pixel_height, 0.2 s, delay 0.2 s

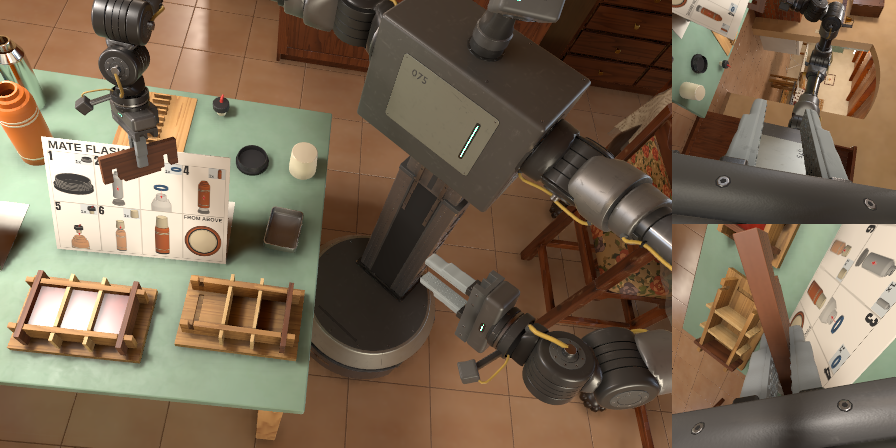R -275 937 663, 4 93 -37, -60 32 73, 11. L 244 688 327, -65 24 72, -7 -96 27, 32. Camera 1286, 12 86 50, 99 -14 0

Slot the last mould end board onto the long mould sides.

R155203304506466513489 L432271598500500500500
